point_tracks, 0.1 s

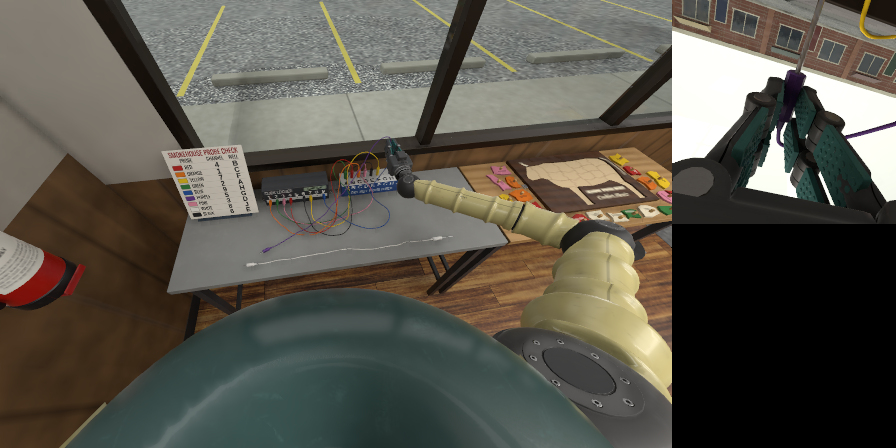R 227 -324 934, -15 -82 56, -99 12 -9, 13. Base. Head -6 55. Camera 826, 0 -57 -82
0: (398.5, 164.8, 0.868)
1: (393.3, 145.0, 0.936)
2: (385.7, 145.8, 0.933)
base: (0.000, 0.000, 0.000)
head: (-0.100, 0.964)

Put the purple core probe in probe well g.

0: (396.2, 171.0, 0.905)
1: (390.1, 151.8, 0.973)
2: (385.5, 152.2, 0.971)
head: (-0.102, 0.963)
